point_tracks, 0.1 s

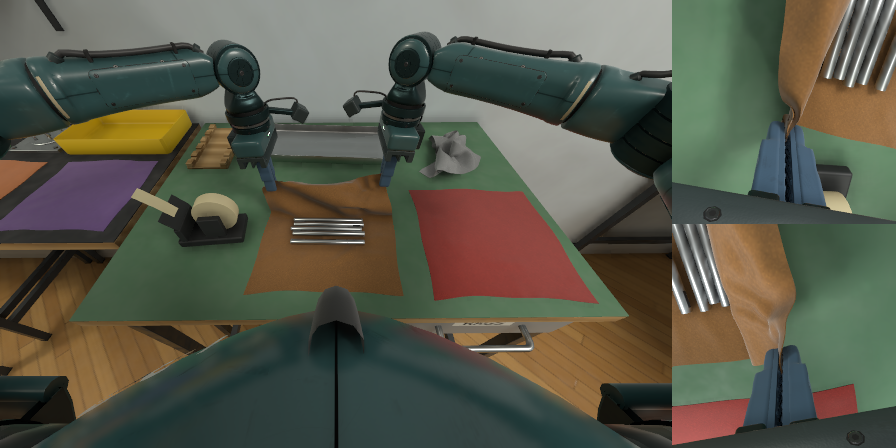R 101 -93 498, -7 70 71, 0 -72 70, 2. L -135 -84 500, 7 69 72, -1 73 -69, 2. Base. Head 0 50. Camera 1226, 0 -64 -77
0: (398.5, 119.9, 0.412)
1: (384.4, 181.2, 0.490)
2: (382.9, 175.1, 0.506)
10: (251.7, 126.3, 0.413)
11: (269.1, 186.0, 0.493)
12: (271.1, 179.5, 0.508)
base: (0.000, 0.000, 0.000)
head: (0.001, 0.872)

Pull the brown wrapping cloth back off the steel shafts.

0: (396.1, 119.4, 0.433)
1: (383.2, 179.1, 0.508)
2: (381.7, 173.4, 0.524)
10: (253.8, 125.3, 0.430)
11: (270.4, 184.0, 0.507)
12: (272.5, 177.8, 0.523)
base: (0.000, 0.000, -0.001)
head: (0.003, 0.872)
